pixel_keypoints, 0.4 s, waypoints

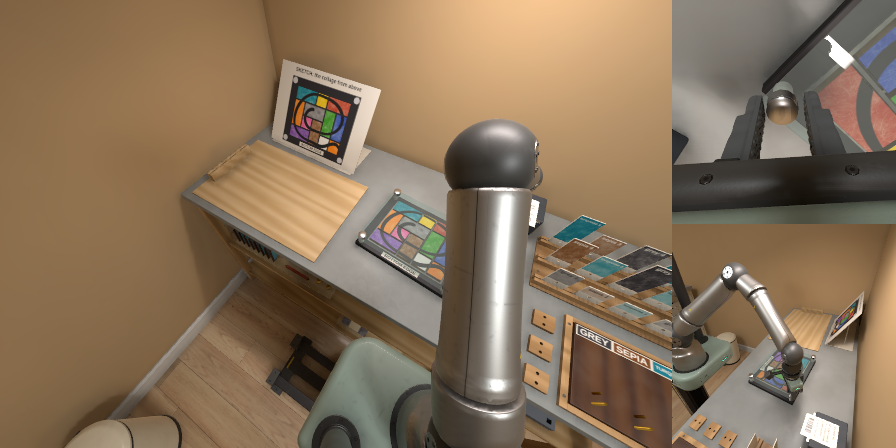R 427 21 759, 0 57 82, -98 17 -12, 31. Base. Camera 691, 0 -57 -82

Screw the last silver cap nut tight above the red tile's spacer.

R659472499639500512638518485 B500500500
